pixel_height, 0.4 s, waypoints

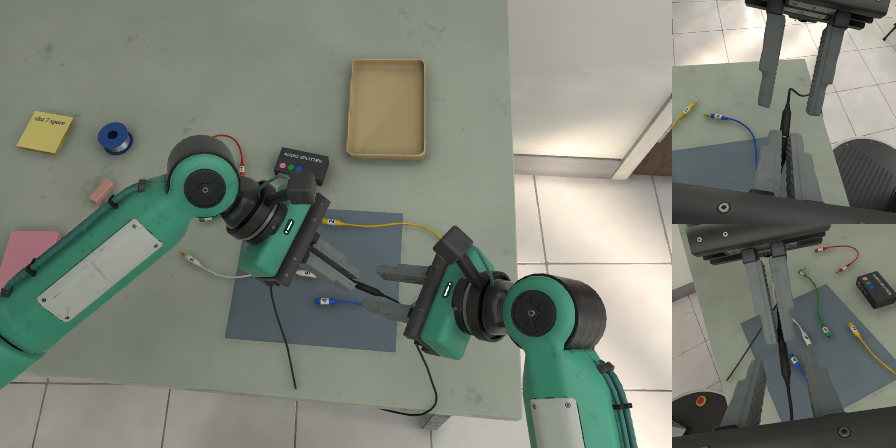R 13 639 209, -73 60 33, 41 1 91, 33. L -30 644 228, 67 68 -30, -40 -1 -91, 6. Camera 820, -6 91 42, 100 6 0

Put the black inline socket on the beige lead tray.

R424291232501500500522 L347244209501485501494
